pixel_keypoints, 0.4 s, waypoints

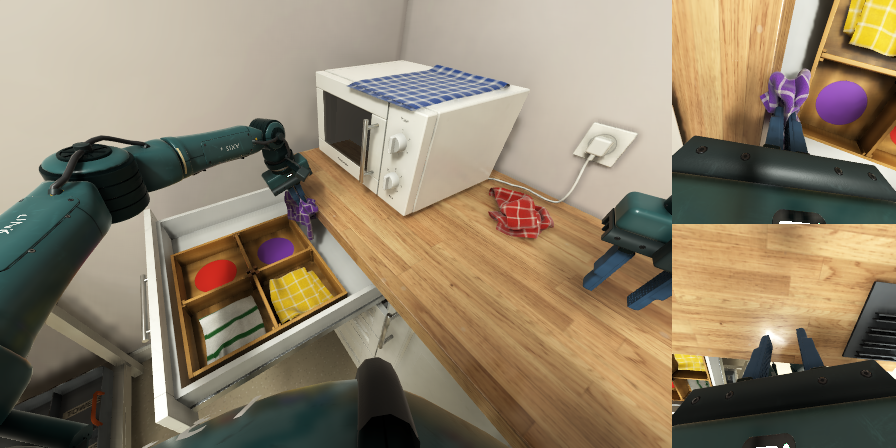R 364 85 325, 0 74 67, 77 42 -47, 35. L -98 -66 693, 24 61 76, -82 54 -18, 4. Base. Head 8 42. Camera 584, 0 -74 -67

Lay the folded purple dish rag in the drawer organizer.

R861492499 L421480555440520551445515547 B500500500 E501500
